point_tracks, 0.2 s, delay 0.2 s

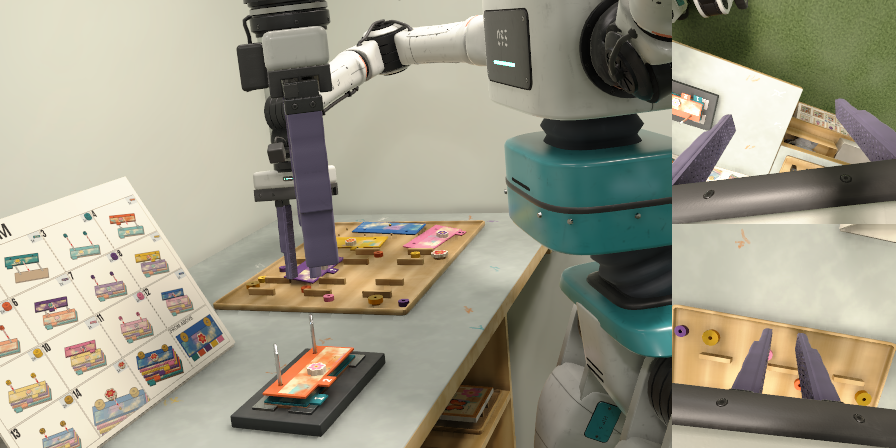R -53 76 1401, 9 99 8, -92 5 38, 31. L -17 4 726, 11 97 23, 8 23 -97, 128. Base. Camera 462, -11 -97 -23
0: (295.4, 196.2, 1.390)
1: (316.6, 269.1, 1.391)
2: (288.4, 270.1, 1.410)
10: (297.2, 85.3, 0.698)
11: (320.5, 250.7, 0.654)
12: (310.1, 209.7, 0.798)
base: (0.000, 0.000, 0.000)

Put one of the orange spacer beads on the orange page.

0: (295.5, 194.7, 1.472)
1: (315.8, 263.5, 1.473)
2: (287.2, 265.3, 1.483)
10: (297.2, 85.9, 0.698)
11: (320.5, 251.2, 0.654)
12: (310.2, 210.2, 0.798)
